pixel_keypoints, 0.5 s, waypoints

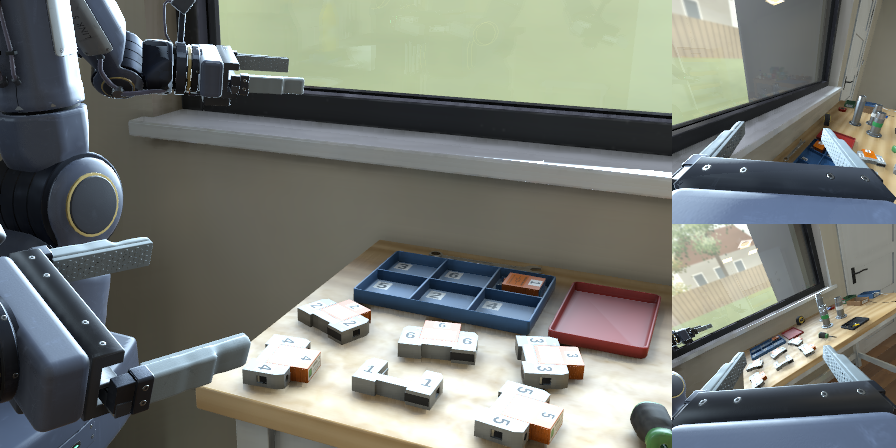R -106 51 543, 72 -15 68, 65 50 -58, 110. L -67 -205 1110, 97 1 25, 22 40 -89, 110. Camera 458, -1 -95 -33

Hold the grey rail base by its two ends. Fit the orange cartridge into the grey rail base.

R211656554330544542423677558 L376278463472311483460282452
